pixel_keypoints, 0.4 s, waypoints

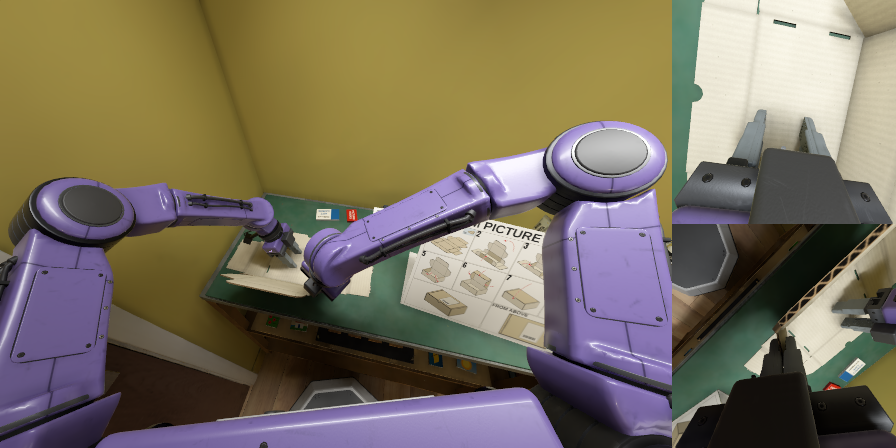R -38 149 545, -16 46 87, -73 -66 21, 6. L -138 111 740, 37 66 66, -21 75 -63, 43. Base. Head -5 50. Camera 1516, 0 -64 -77

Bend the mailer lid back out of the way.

R487579488486590507481583501 L438518510454565504461537513 B500500500
